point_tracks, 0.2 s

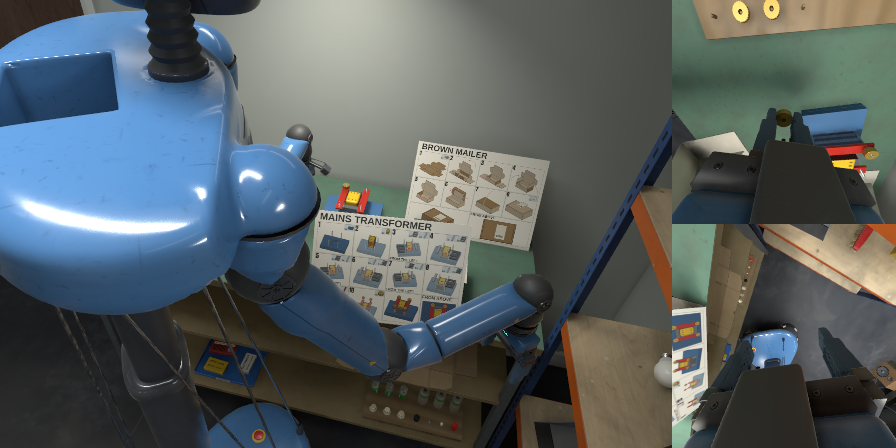R 372 302 1064, -4 76 65, 38 62 -69, 94. L -115 -85 1545, -3 78 63, 55 -51 66, 23. Base. Camera 1936, 4 -76 -65
0: (516.2, 324.7, 0.986)
1: (485.6, 337.7, 1.104)
2: (517.0, 379.0, 1.025)
10: (299.2, 165.3, 1.470)
11: (303.8, 193.7, 1.560)
12: (295.9, 200.0, 1.531)
base: (0.000, 0.000, 0.000)

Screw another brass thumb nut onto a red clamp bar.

10: (317.3, 162.5, 1.466)
11: (318.5, 192.7, 1.548)
12: (316.7, 196.1, 1.532)
